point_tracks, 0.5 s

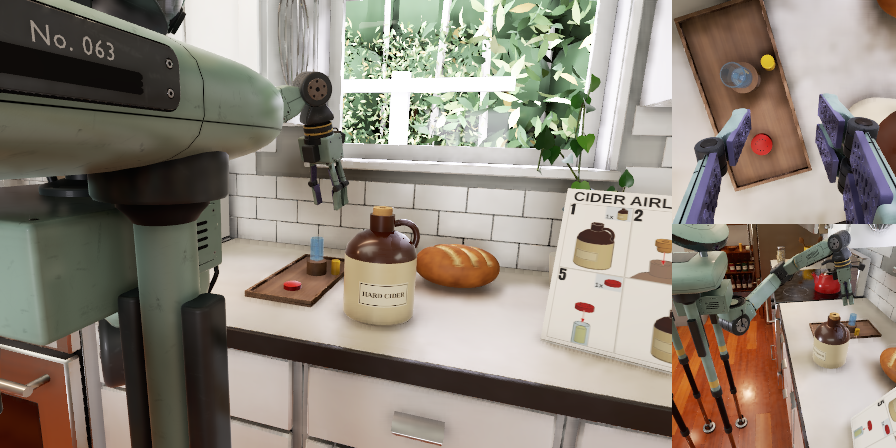R -17 -60 949, 13 90 40, 81 14 -57, 54. Base. Camera 338, 3 -98 -19
0: (320.0, 146.7, 0.901)
1: (315.2, 195.7, 0.970)
2: (340.7, 198.9, 0.928)
base: (0.000, 0.000, 0.000)

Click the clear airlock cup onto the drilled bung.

0: (302.5, 177.3, 0.972)
1: (299.8, 220.2, 1.045)
2: (323.6, 224.3, 1.002)
